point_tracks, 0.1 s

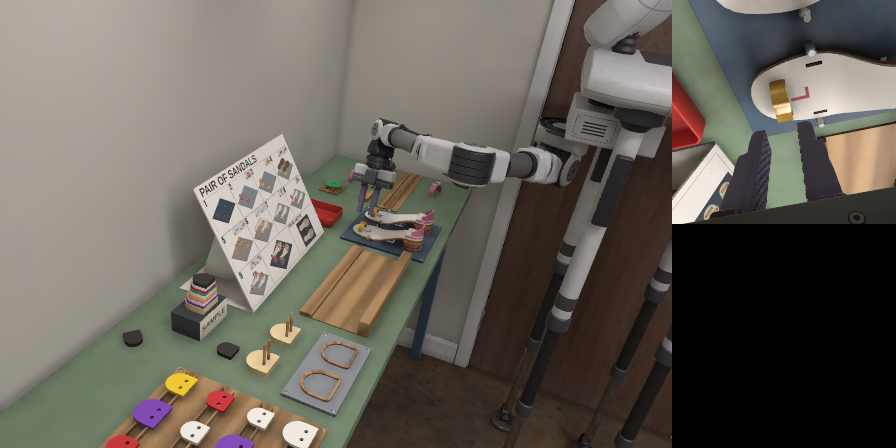R 84 -41 1548, -24 96 15, 92 28 -29, 23. Base. Camera 761, 11 -88 -47
0: (375.2, 167.2, 1.530)
1: (357.5, 206.4, 1.554)
2: (371.5, 210.4, 1.542)
base: (0.000, 0.000, 0.000)

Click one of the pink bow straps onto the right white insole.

0: (376.4, 162.0, 1.526)
1: (352.4, 199.6, 1.556)
2: (379.7, 207.2, 1.533)
